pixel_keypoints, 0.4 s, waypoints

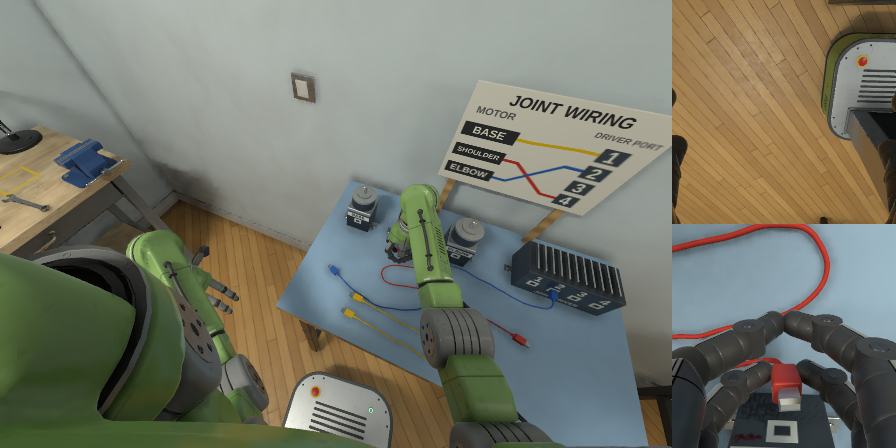R 200 99 811, -1 62 78, -94 -28 21, 0, tips 18 -6 146, 18 7 146, -18 14 148, -18 -15 148. L -357 203 707, 0 59 81, 96 21 -16, 126, tips 18 74 147, 18 -74 147, -18 -74 147, -18 74 147. Base. Camera 776, 0 -59 -81

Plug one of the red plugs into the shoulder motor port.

R570512506564546506558543506t500502499i500495498m500492497r500509497 L352580499395617499349597499 B500500500
